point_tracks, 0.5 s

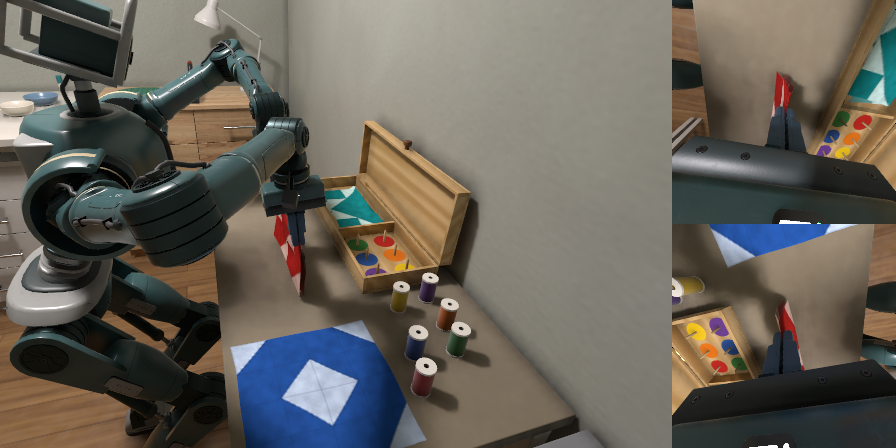R -75 29 767, 4 85 53, -95 19 -23, 2. L -134 -65 921, 4 85 53, 96 -19 22, 2. Base. Camera 1354, 5 -86 -51
0: (290.9, 182.5, 0.704)
1: (302.3, 236.4, 0.770)
2: (291.5, 238.6, 0.765)
10: (272.1, 147.5, 0.857)
11: (283.0, 194.9, 0.923)
12: (273.9, 196.4, 0.918)
base: (0.000, 0.000, 0.000)

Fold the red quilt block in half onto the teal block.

0: (290.7, 164.0, 0.759)
1: (307.5, 213.5, 0.827)
2: (298.1, 216.4, 0.823)
10: (271.4, 134.2, 0.910)
11: (287.0, 178.0, 0.979)
12: (278.8, 180.3, 0.976)
